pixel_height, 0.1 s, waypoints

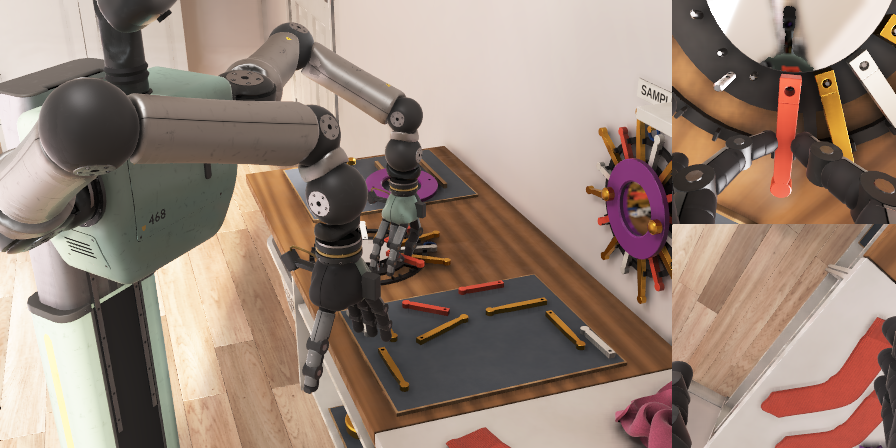R -19 671 994, 0 100 0, 56 0 83, 126, tips 0 -75 145, 23 74 147, 0 74 147, -23 74 147. L 110 898 1701, -1 100 -2, 66 2 75, 7, tips 0 14 144, 23 -79 145, 0 -11 146, -23 -77 145. Base. Camera 939, -2 43 90, 100 4 0

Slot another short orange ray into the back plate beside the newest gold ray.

R342351269500500500500 L403253040500501500493t500489495i500500500m500517492r500500500 B500500499
